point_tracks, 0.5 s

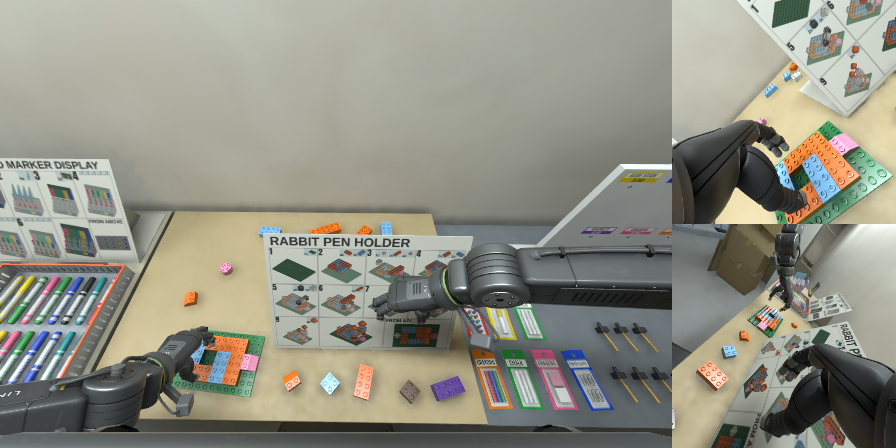R 119 174 507, 0 62 78, -98 -15 12, 51, tips 13 7 105, 20 71 105, 6 71 105, -8 34 56, -18 33 50. L -274 276 553, 0 65 76, -10 75 -65, 51, tips 12 -7 104, 20 -71 105, 6 -71 105, -8 -34 55, -18 -32 50. Base. Head 0 52. Camera 703, 0 -62 -78
0: (412.3, 288.3, 0.413)
1: (417.4, 319.6, 0.503)
2: (379.2, 312.3, 0.512)
3: (0.013, 0.007, 0.105)
4: (0.020, 0.071, 0.105)
5: (0.006, 0.071, 0.105)
6: (-0.008, 0.034, 0.056)
7: (-0.018, 0.033, 0.050)
10: (174.8, 338.4, 0.462)
11: (193.5, 377.2, 0.530)
12: (208.1, 339.7, 0.576)
13: (0.012, -0.007, 0.104)
14: (0.020, -0.071, 0.105)
15: (0.006, -0.071, 0.105)
16: (-0.008, -0.034, 0.055)
17: (-0.018, -0.032, 0.050)
base: (0.000, 0.000, 0.000)
head: (0.000, 0.900)

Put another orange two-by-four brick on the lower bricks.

0: (377.1, 353.8, 0.457)
1: (387.2, 372.7, 0.546)
2: (352.8, 362.9, 0.557)
3: (0.013, 0.008, 0.105)
6: (-0.008, 0.034, 0.055)
10: (126.0, 323.6, 0.465)
11: (152.4, 361.8, 0.536)
12: (169.5, 325.2, 0.581)
15: (0.006, -0.072, 0.105)
head: (0.003, 0.903)
